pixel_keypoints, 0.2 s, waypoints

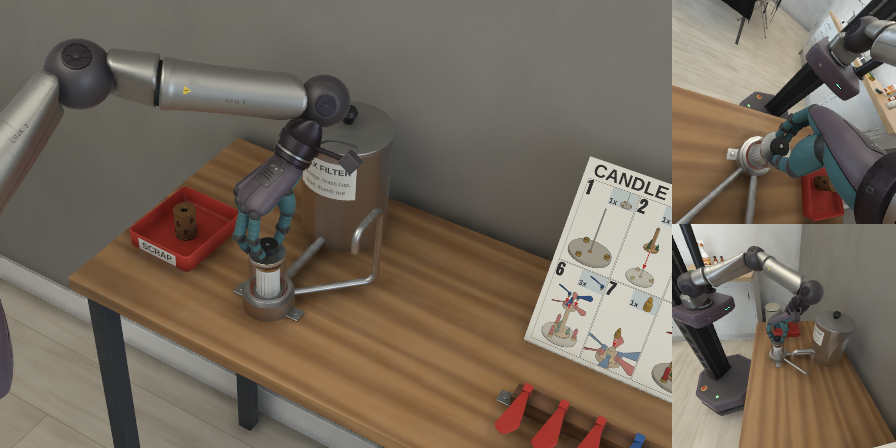R -105 29 1521, -3 77 64, -79 37 -49, 25, tips 13 26 124, 25 66 126, 7 67 126, -10 43 56, -22 41 51. Base. Camera 1133, 3 -76 -64

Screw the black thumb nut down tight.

R429433499444516501416536499t500496500i499505500m500506500r500500500l500500501
